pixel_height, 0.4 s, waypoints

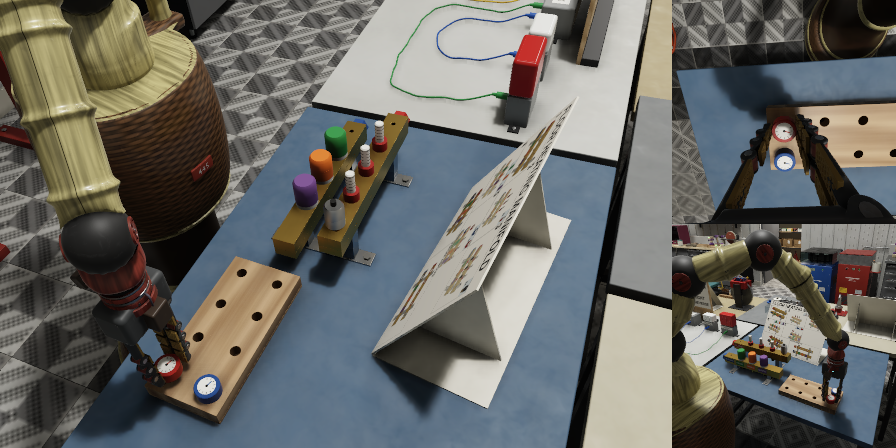R -316 791 476, -1 100 0, 41 0 91, 38. Base. Camera 859, -6 73 68, 100 8 0

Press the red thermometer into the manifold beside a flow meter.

R180312121500500500462
